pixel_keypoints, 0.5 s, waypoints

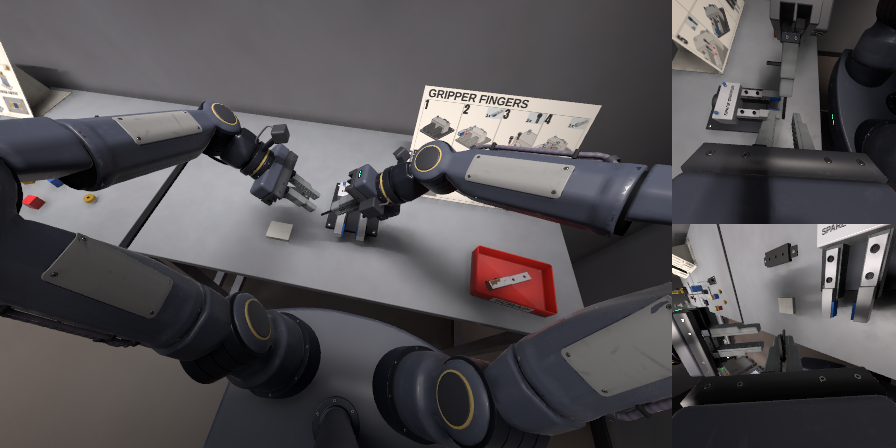R 6 -35 556, -70 24 67, 68 50 53, 4. L -53 -51 553, 69 49 53, -20 84 -51, 22. Base. Head 13 58. Camera 644, 0 -52 -85

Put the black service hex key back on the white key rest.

R547448501499471504505478498 L441427535483484535487465528 B500500500
